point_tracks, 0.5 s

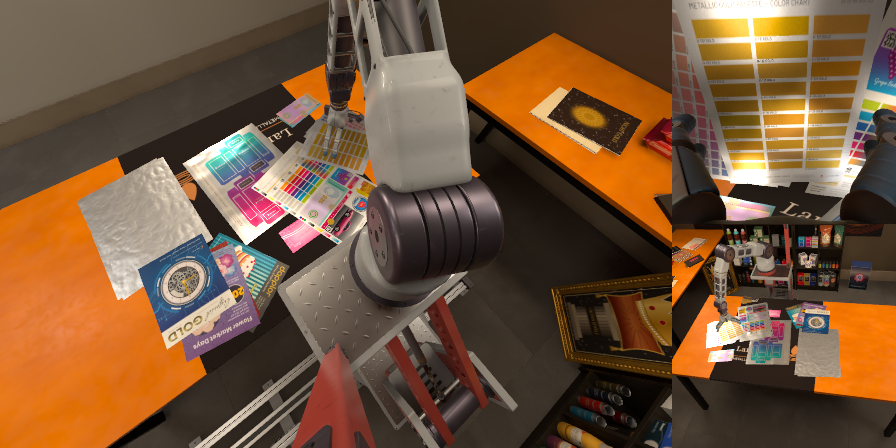R 10 -342 894, 0 40 92, -34 86 -37, 126, tips 18 -97 131, 18 98 132, -18 98 132, -18 -98 132. Base. Camera 725, 0 -40 -92
0: (337.9, 111.7, 0.783)
1: (343.6, 124.6, 0.921)
2: (331.1, 150.9, 0.866)
3: (0.018, -0.097, 0.131)
4: (0.018, 0.098, 0.132)
5: (-0.018, 0.098, 0.132)
6: (-0.018, -0.098, 0.132)
base: (0.000, 0.000, 0.000)

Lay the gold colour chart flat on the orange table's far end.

0: (337.9, 121.8, 0.823)
1: (343.3, 132.6, 0.960)
2: (331.4, 158.4, 0.906)
4: (0.018, 0.098, 0.131)
5: (-0.018, 0.098, 0.131)
6: (-0.018, -0.098, 0.131)
